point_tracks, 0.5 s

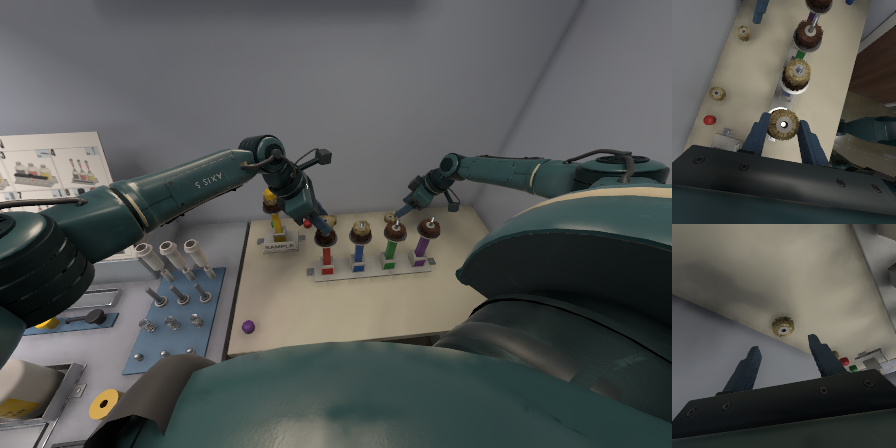R 216 -55 789, -42 42 81, -50 63 -59, 66. L -28 -7 565, 47 53 71, 20 72 -67, 39. Base. Head -31 47. Camera 621, 0 -68 -73
0: (429.5, 185.3, 0.693)
1: (406.8, 198.0, 0.815)
2: (397.7, 213.9, 0.764)
10: (291.8, 187.0, 0.480)
11: (325.0, 229.4, 0.545)
12: (320.6, 211.2, 0.585)
base: (0.000, 0.000, 0.000)
head: (-0.547, 0.822)

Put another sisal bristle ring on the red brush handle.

0: (423.8, 190.0, 0.712)
1: (402.5, 201.7, 0.834)
2: (393.3, 217.5, 0.784)
10: (292.6, 192.5, 0.490)
11: (324.7, 231.5, 0.560)
12: (321.2, 217.1, 0.591)
